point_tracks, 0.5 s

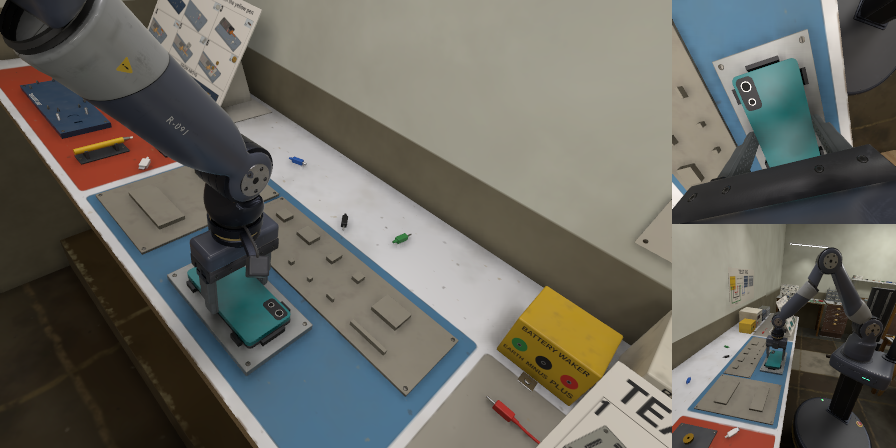R -148 99 611, -14 75 65, -71 39 -59, 77. Base. Camera 522, 14 -75 -65
0: (235.0, 230.2, 0.533)
1: (262.8, 273.7, 0.640)
2: (208.0, 304.9, 0.582)
base: (0.000, 0.000, 0.000)

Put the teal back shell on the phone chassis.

0: (235.2, 232.1, 0.536)
1: (262.0, 275.8, 0.641)
2: (209.9, 305.5, 0.586)
